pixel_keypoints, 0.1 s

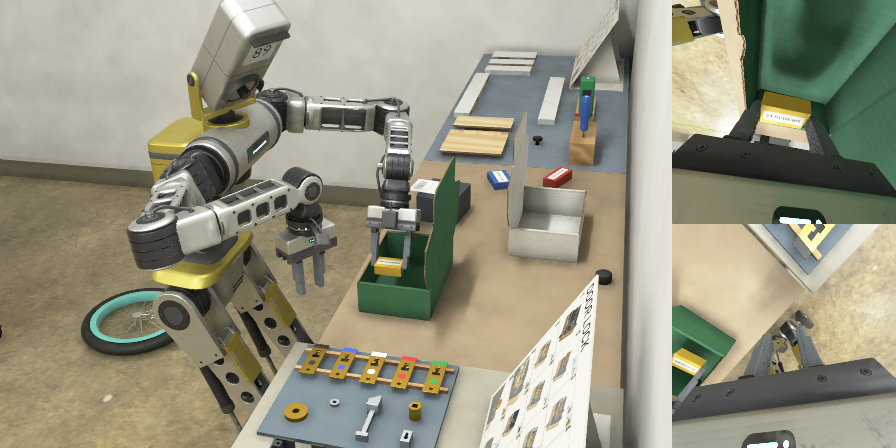R -51 116 1576, 6 89 45, -80 31 -51, 33. L 119 84 1778, -8 100 5, 95 9 -29, 59. Base. Camera 989, -6 -89 -46

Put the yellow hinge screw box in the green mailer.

R469506500 L557501507568584507536579507 B500500500
